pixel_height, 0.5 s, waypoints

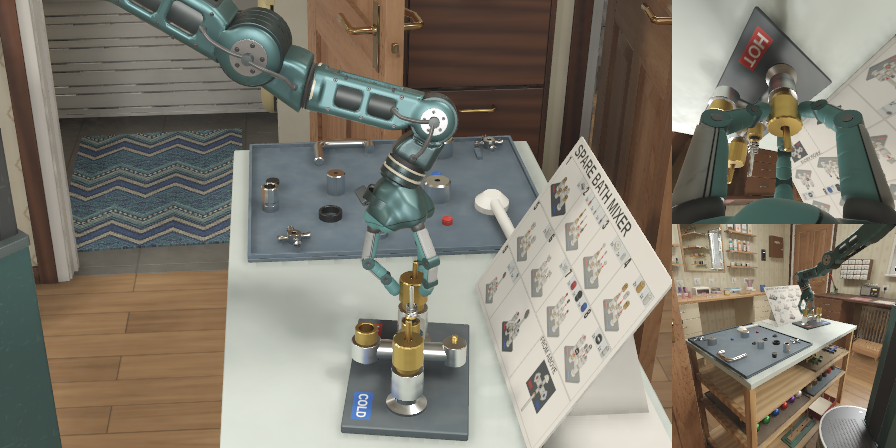R 104 839 1345, 19 96 -19, 98 -18 8, 37, tips 0 -27 152, 24 14 153, -23 14 152. Base. Camera 956, 0 48 88, 100 1 0

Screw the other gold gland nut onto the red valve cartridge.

R413280120512491498507t500496500i503501500m498501500 B500500500
